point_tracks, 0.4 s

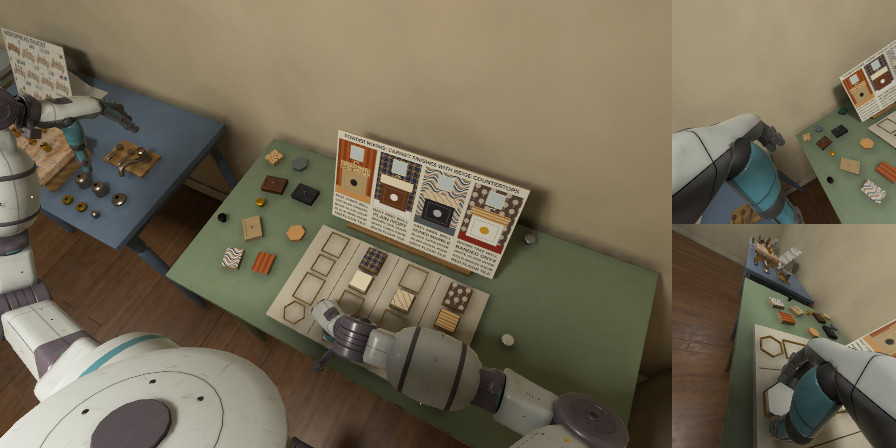R -10 289 1131, 12 53 84, -51 -70 51, 52, tips 22 21 153, 34 93 155, 9 93 154. L -533 -183 976, 12 52 84, -49 77 -41, 119, tips 21 14 152, 34 -129 154, 9 -130 154. Base. Camera 1143, -13 -52 -84
0: (325.2, 314.4, 1.030)
1: (338.1, 340.6, 1.112)
2: (324.8, 318.7, 1.149)
3: (0.022, 0.021, 0.153)
4: (0.034, 0.093, 0.155)
5: (0.009, 0.093, 0.154)
10: (73.9, 105.9, 0.874)
11: (85.6, 166.1, 0.947)
12: (127.8, 124.7, 1.004)
13: (0.021, 0.014, 0.152)
14: (0.034, -0.129, 0.154)
15: (0.009, -0.130, 0.154)
base: (0.000, 0.000, 0.000)

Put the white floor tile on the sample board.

0: (325.2, 313.7, 1.026)
1: (340.0, 343.1, 1.104)
2: (323.1, 315.4, 1.150)
3: (0.022, 0.012, 0.153)
4: (0.034, 0.104, 0.155)
5: (0.009, 0.104, 0.154)
10: (73.8, 105.9, 0.874)
11: (85.6, 166.1, 0.947)
12: (127.7, 124.7, 1.004)
14: (0.033, -0.130, 0.154)
